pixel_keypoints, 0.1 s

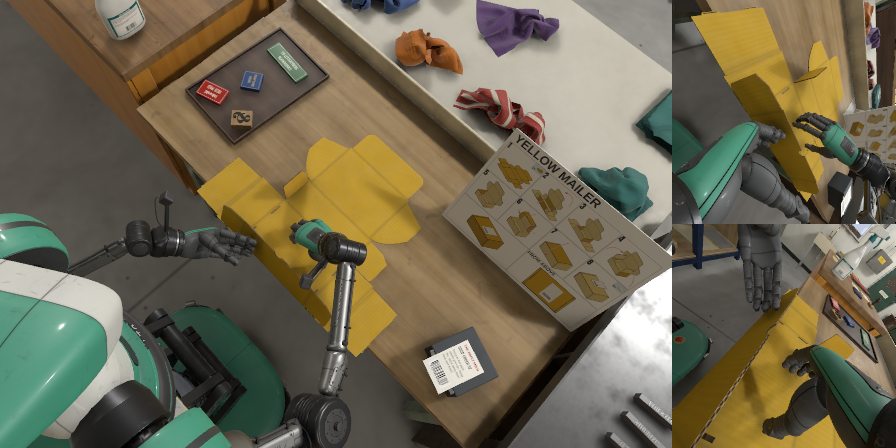R -66 68 1209, -2 36 93, -71 -66 24, 79, tips 15 -1 124, 21 94 126, 4 93 125, -12 95 122, -28 96 107. L -211 64 1113, 92 39 -3, -15 28 -95, 96, tips 15 12 123, 24 -104 125, 4 -106 126, -12 -107 122, -28 -104 102. Base. Camera 1183, 5 -34 -94

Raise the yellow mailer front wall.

R470517513487565507458522512t500500500i500502500m499507502r500500500 L336513501376556507392529506t500500500i501496499m500500500r500500500 B500500500
